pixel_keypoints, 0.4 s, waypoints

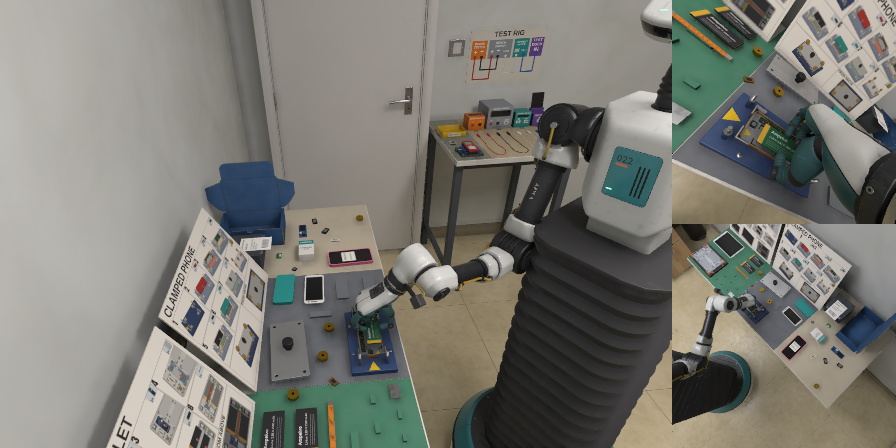R 92 269 1054, 5 84 55, -100 8 -4, 17, tips 18 24 107, 17 68 109, 6 45 65, -11 42 57, -22 41 52. Base. Camera 839, -4 -84 -54

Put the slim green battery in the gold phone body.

R536605513538660507530661506t498503498i502493497m500500500r500500500l501500500 B500500500
